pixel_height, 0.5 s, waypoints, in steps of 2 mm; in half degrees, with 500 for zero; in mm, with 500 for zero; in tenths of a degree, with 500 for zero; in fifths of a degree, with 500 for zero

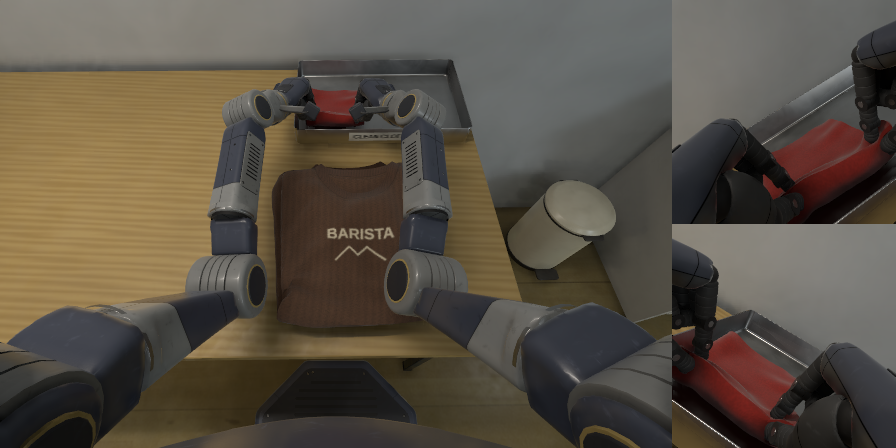R 51 552 616, -31 90 30, -17 -36 92, 0, tips 15 34 124, 17 51 125, 7 45 63, -10 43 56, -22 42 51. L -57 550 617, 31 90 30, -17 37 -91, 0, tips 18 -38 124, 16 -55 126, 6 -45 63, -10 -43 56, -22 -42 51. Base. Head 0 60. Camera 1409, 0 87 49, 100 0 0

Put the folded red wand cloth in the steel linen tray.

R356112428500500500510t500494500i499516500m500499511r500498508l501497508 L311112429500500500511t497510501i499489499m500501511r500503509l501503508 B500500500 E500500
